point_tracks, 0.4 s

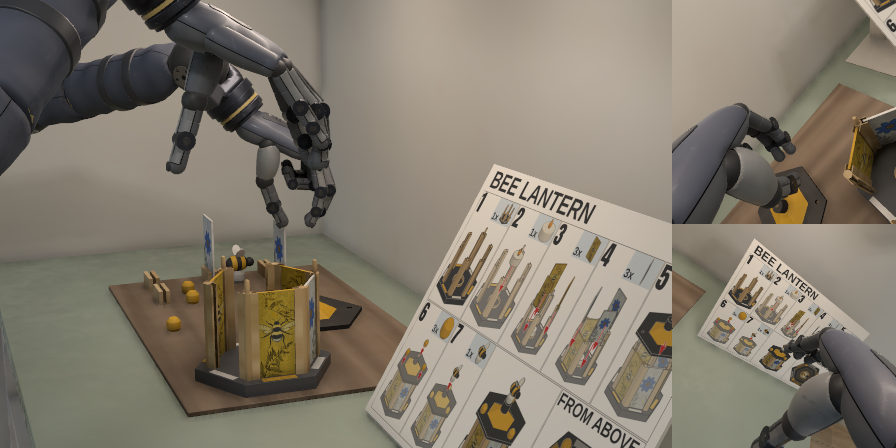R -78 -58 966, 1 98 22, 97 -7 25, 96, tips 15 -12 123, 21 106 124, 4 106 125, -13 107 122, -28 104 102. L -50 -10 1398, 6 97 24, -100 7 -1, 19, tips 15 -30 124, 23 -64 125, 6 -64 125, -10 -40 66, -21 -40 59. Camera 470, -1 -98 -22
0: (240.7, 14.3, 0.940)
1: (177.3, 159.0, 0.952)
2: (309.9, 152.3, 0.981)
3: (0.015, -0.012, 0.123)
4: (0.021, 0.106, 0.124)
5: (0.004, 0.106, 0.125)
6: (-0.013, 0.107, 0.122)
7: (-0.028, 0.104, 0.102)
10: (287.8, 119.7, 1.370)
11: (279.3, 216.1, 1.398)
12: (310.7, 214.0, 1.398)
13: (0.015, -0.030, 0.124)
14: (0.023, -0.064, 0.125)
15: (0.006, -0.064, 0.125)
16: (-0.010, -0.040, 0.066)
17: (-0.021, -0.040, 0.059)

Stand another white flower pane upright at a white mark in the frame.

0: (240.7, 14.3, 0.940)
1: (177.2, 159.1, 0.952)
2: (309.9, 152.3, 0.981)
10: (282.4, 113.7, 1.466)
11: (272.7, 204.3, 1.491)
12: (302.0, 202.1, 1.496)
17: (-0.021, -0.039, 0.060)
